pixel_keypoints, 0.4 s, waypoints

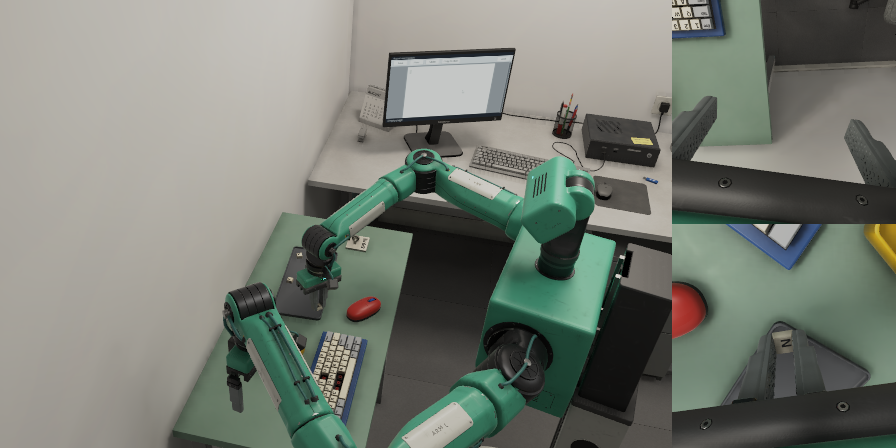R -47 213 1812, -4 80 59, -84 30 -45, 15. L -160 313 1326, -4 80 59, -43 52 -74, 110. Base. Camera 1317, 4 -80 -59

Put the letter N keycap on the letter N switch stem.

R497622434500675433492674441 L416672500 B500500500
